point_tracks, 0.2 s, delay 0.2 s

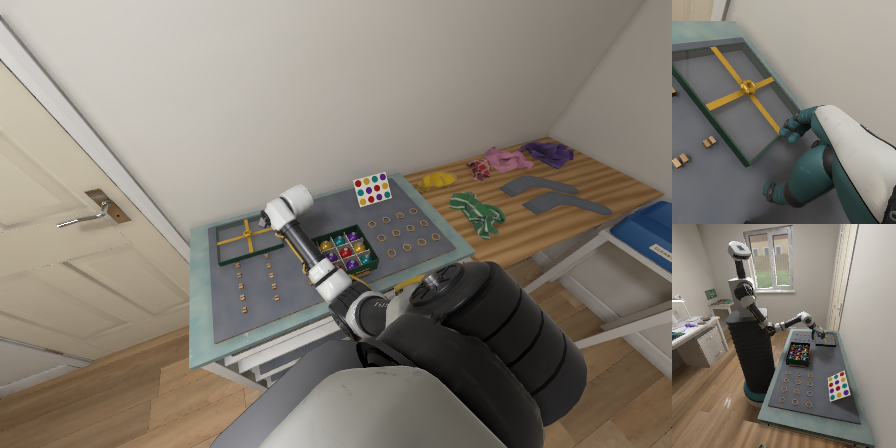R -186 17 800, 0 66 75, -68 -55 48, 61, tips 15 11 124, 23 88 125, 6 86 125, -10 40 66, -22 39 60. Base. Head -42 49. Camera 717, 0 -66 -75
0: (275.3, 203.0, 0.710)
1: (288.6, 234.6, 0.781)
2: (275.5, 221.6, 0.820)
3: (0.015, 0.011, 0.124)
4: (0.023, 0.088, 0.125)
5: (0.006, 0.086, 0.125)
6: (-0.010, 0.040, 0.066)
7: (-0.022, 0.039, 0.060)
base: (0.000, 0.000, 0.000)
head: (-0.732, 0.851)

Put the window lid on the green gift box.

0: (252.6, 202.4, 0.726)
1: (264.2, 233.7, 0.796)
2: (259.5, 220.0, 0.837)
3: (0.015, 0.016, 0.124)
4: (0.024, 0.079, 0.125)
5: (0.006, 0.081, 0.125)
7: (-0.021, 0.039, 0.060)
